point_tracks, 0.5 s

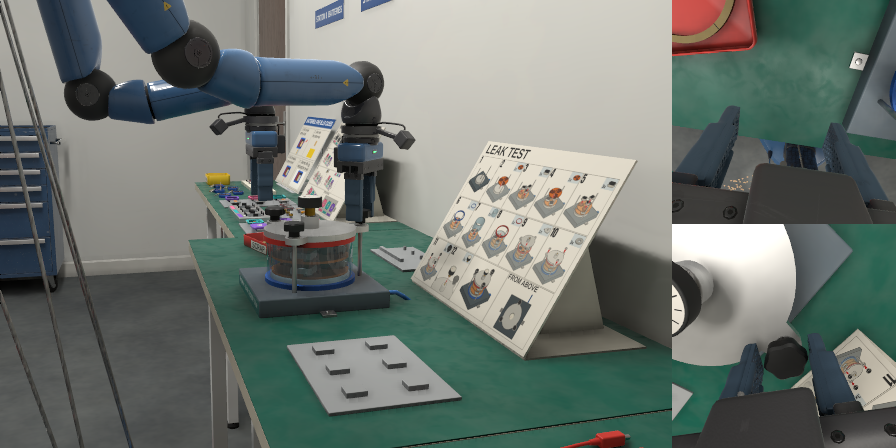R 42 -21 1225, -1 98 18, 42 -16 89, 42. L -150 -65 1398, -1 98 18, 27 17 -95, 75. Base. Camera 342, 1 -98 -18
0: (360.2, 143.0, 1.204)
1: (352.1, 213.8, 1.198)
2: (365.6, 208.8, 1.253)
10: (260.0, 130.9, 1.377)
11: (264.8, 194.0, 1.353)
12: (256.7, 187.9, 1.443)
base: (0.000, 0.000, 0.000)

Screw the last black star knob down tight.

0: (359.6, 142.9, 1.203)
1: (364.3, 213.0, 1.205)
2: (353.6, 209.3, 1.244)
